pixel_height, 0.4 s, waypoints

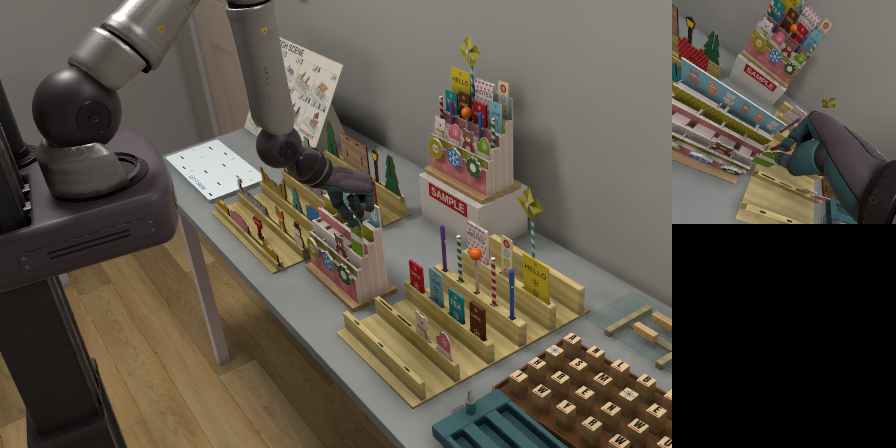R -55 716 1210, 6 100 3, 89 -6 45, 0, tips 15 41 124, 16 54 126, 7 44 67, -10 41 59, -22 41 53. Base. Camera 917, -7 51 86, 99 13 0

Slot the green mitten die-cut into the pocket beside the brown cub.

R346216194501500501501t501508498i501493498m500500500r500500500l500500500 B500500500
